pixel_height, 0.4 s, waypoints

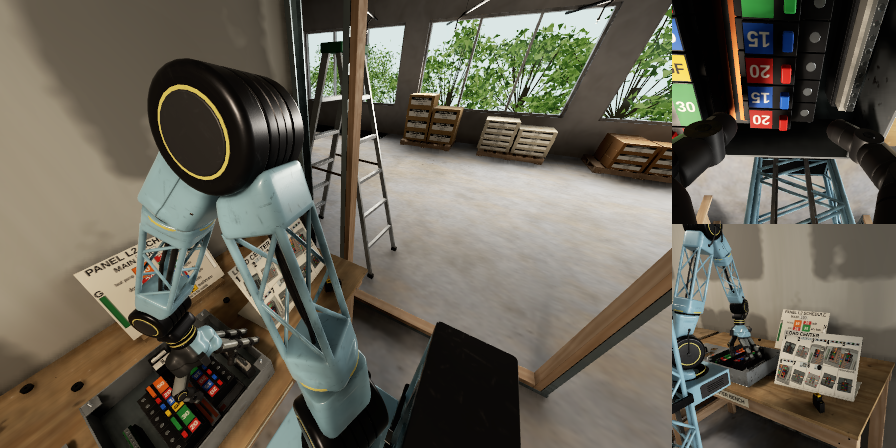R -337 703 277, 14 99 -7, 53 -2 85, 78, tips 0 -53 176, 30 125 156, 0 48 178, -30 125 157. Base. Camera 836, 0 56 83, 100 0 0

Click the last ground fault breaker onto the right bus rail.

R240343153500512499501t500500500i500502498m500500500r500502498 B500500500
